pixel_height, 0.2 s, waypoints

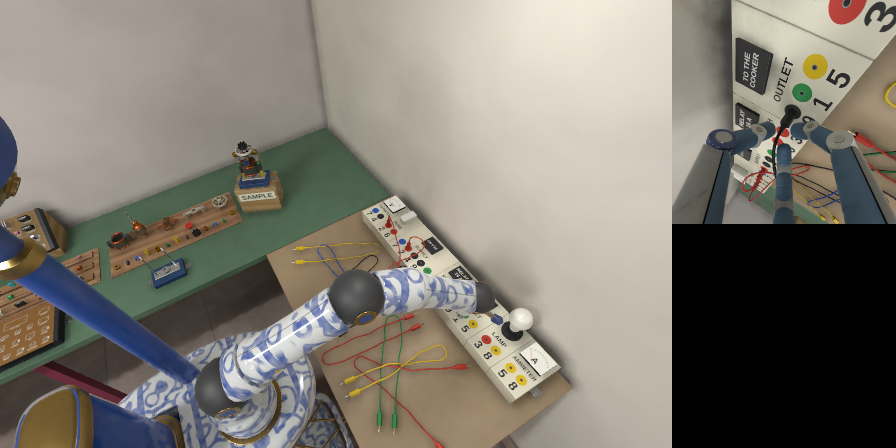R 270 939 471, 10 89 44, -93 23 -27, 21, tips 0 -20 146, 15 9 146, -16 9 146. Base. Camera 1052, -8 76 64, 99 10 0

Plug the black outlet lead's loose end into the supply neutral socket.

R458298112500500500501t500500501i501500500m500500500 B500500500
